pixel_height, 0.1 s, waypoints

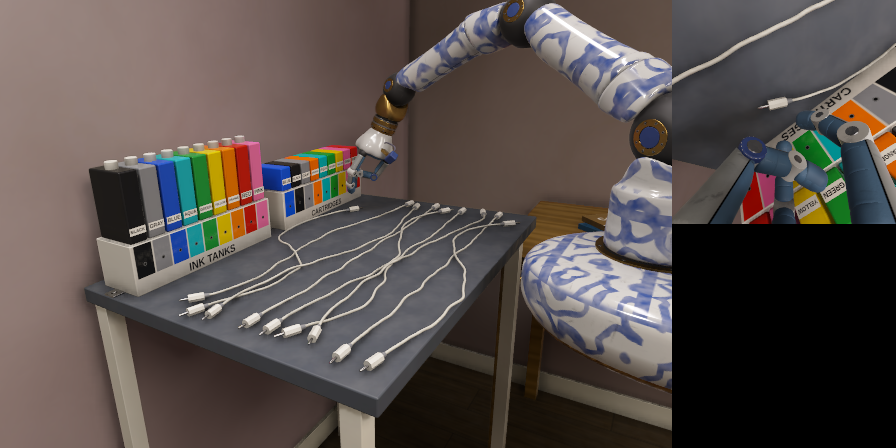R 43 290 1178, -39 92 7, -90 -40 15, 33, tips 0 29 102, 20 11 147, -20 11 147. Base. Camera 352, -1 31 95, 100 4 0

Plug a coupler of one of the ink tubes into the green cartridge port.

R356186061500490499499t500500500i500501501m500500500 B500500500
